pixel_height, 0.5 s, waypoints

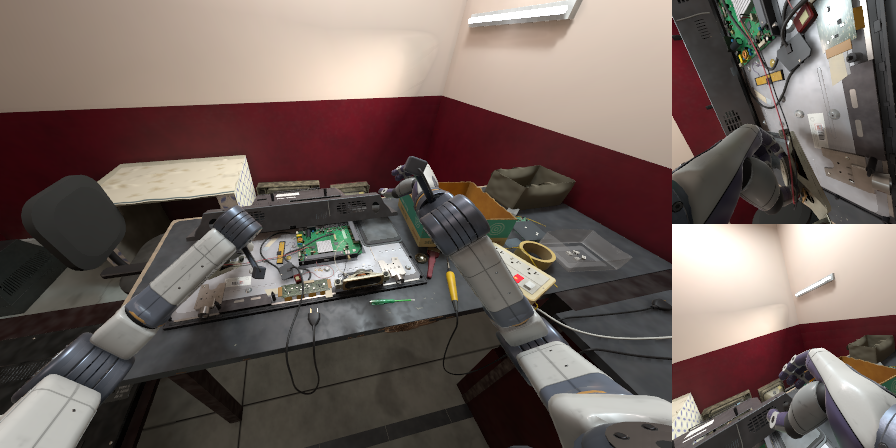R 129 255 471, -52 48 71, 62 -36 70, 45, tips 15 17 124, 21 77 125, 4 77 125, -12 78 122, -27 80 109. L -316 471 424, -81 59 -3, -32 -48 -81, 23, tips 15 -19 124, 16 -70 125, 6 -45 63, -10 -42 56, -22 -42 51. Base. Camera 582, 0 63 78, 100 0 0

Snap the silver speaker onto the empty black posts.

R377199290495484477501t500499500i500500500m500500500r500500500l500500500 L224262114483537488485t504456483i507543480m500501500r500499500l501501501
